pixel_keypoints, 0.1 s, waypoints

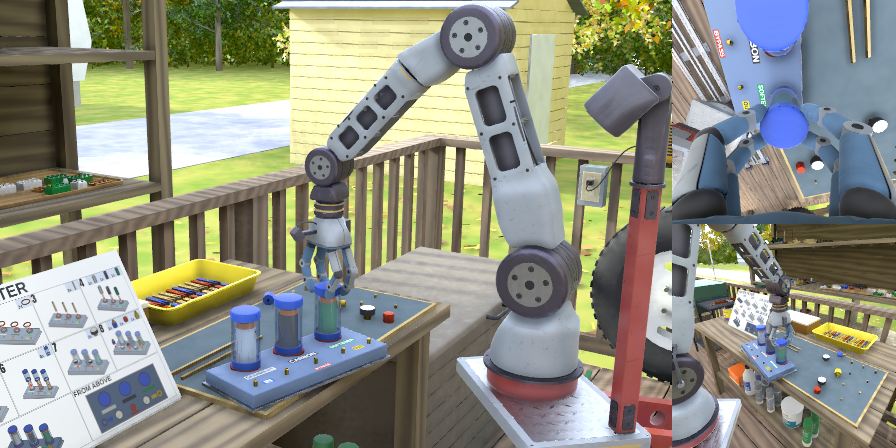R -16 128 1637, -2 97 25, -65 -20 73, 36, tips 19 -26 146, 18 26 146, -18 27 146, -18 -26 146. Base. Camera 670, 1 -97 -24

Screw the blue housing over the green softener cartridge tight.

R492507500495597501487588498t500522492i500469487m500468486r500531487 B500500500
